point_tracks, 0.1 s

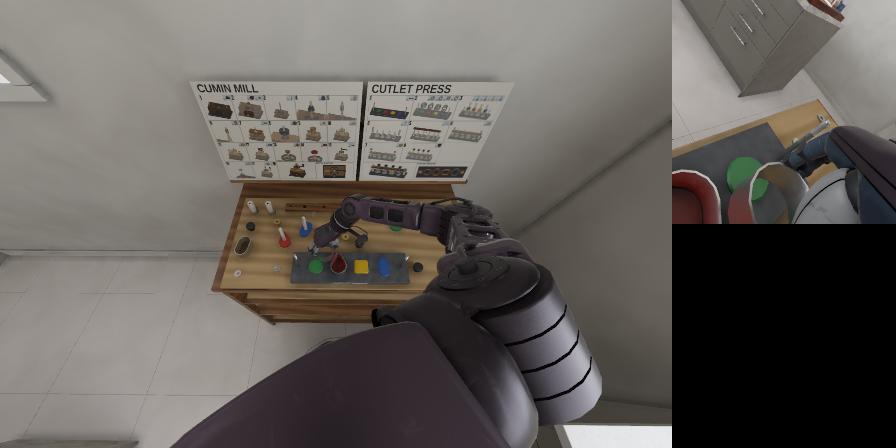R -33 86 735, 0 54 84, -94 29 -18, 54, tips 13 9 105, 20 77 107, 5 75 105, -8 35 48, -18 34 43. Base. Head -30 57. Camera 764, 0 -54 -84
0: (323.3, 230.6, 0.633)
1: (335.7, 245.7, 0.741)
2: (314.3, 252.8, 0.728)
3: (0.013, 0.009, 0.105)
4: (0.020, 0.077, 0.107)
5: (0.005, 0.075, 0.105)
6: (-0.008, 0.035, 0.048)
7: (-0.018, 0.034, 0.043)
base: (0.000, 0.000, 0.000)
head: (-0.520, 0.999)

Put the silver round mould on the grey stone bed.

0: (312.9, 240.4, 0.632)
1: (324.1, 254.1, 0.740)
2: (307.8, 262.0, 0.725)
3: (0.013, 0.025, 0.103)
4: (0.020, 0.075, 0.107)
5: (0.005, 0.060, 0.103)
7: (-0.017, 0.034, 0.044)
